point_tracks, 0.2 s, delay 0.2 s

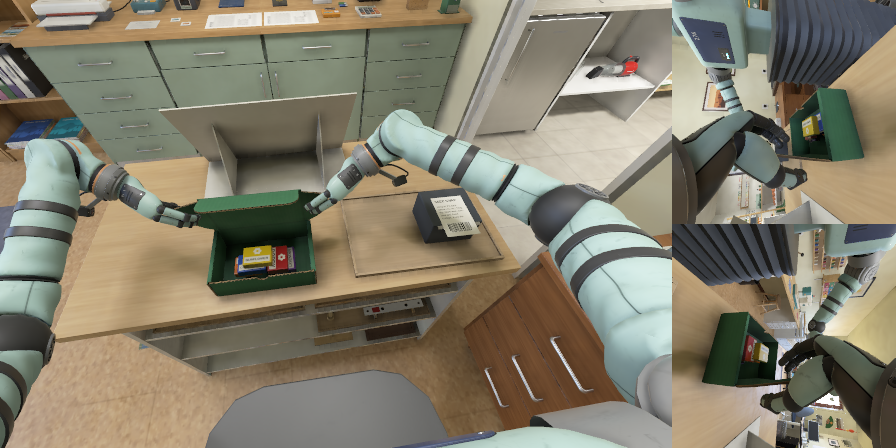R -34 -47 593, -59 28 76, -54 57 -62, 44, tips 13 11 105, 17 67 105, 4 67 105. L -301 -18 570, 49 16 86, -75 -42 51, 42, tips 13 -12 104, 18 -66 105, 3 -67 105. Base. Head -8 50. Camera 1451, 1 -61 -80
0: (355.6, 177.9, 0.502)
1: (327.2, 193.2, 0.613)
2: (309.8, 208.9, 0.573)
3: (0.013, 0.011, 0.105)
4: (0.017, 0.067, 0.105)
5: (0.004, 0.067, 0.105)
10: (117.2, 200.0, 0.467)
11: (178.4, 207.8, 0.586)
12: (193.2, 220.4, 0.554)
13: (0.013, -0.012, 0.104)
14: (0.018, -0.066, 0.105)
15: (0.003, -0.067, 0.105)
base: (0.000, 0.000, 0.000)
head: (-0.138, 0.871)

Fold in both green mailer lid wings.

0: (356.3, 179.6, 0.501)
1: (325.8, 195.5, 0.608)
2: (311.8, 208.3, 0.576)
3: (0.013, 0.017, 0.105)
4: (0.017, 0.060, 0.105)
5: (0.004, 0.060, 0.105)
10: (117.3, 202.6, 0.465)
11: (180.1, 210.2, 0.581)
12: (192.1, 220.6, 0.556)
13: (0.013, -0.017, 0.104)
14: (0.018, -0.060, 0.105)
15: (0.003, -0.060, 0.105)
head: (-0.137, 0.870)
